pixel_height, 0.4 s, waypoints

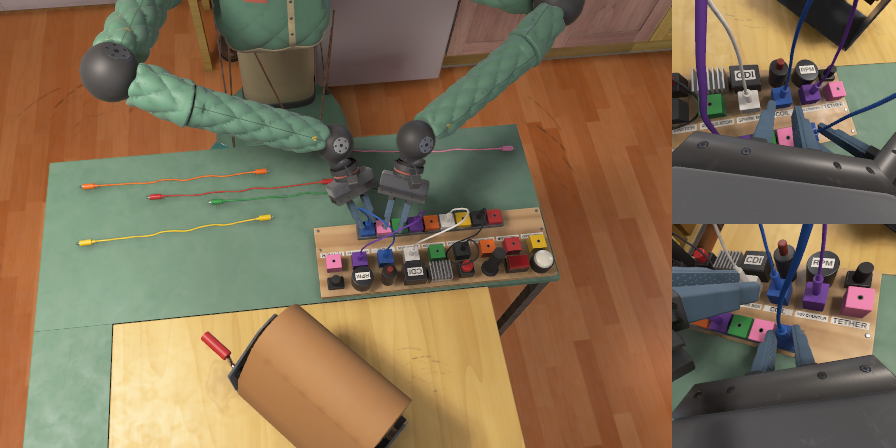R 105 1383 688, 38 70 -60, -85 1 -52, 23. L 167 1345 657, -20 69 -69, -97 -3 25, 23. Base. Camera 1451, 2 90 44, 100 -2 0

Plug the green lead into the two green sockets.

R346190127508490517500 L399186159512511486500 B500500500
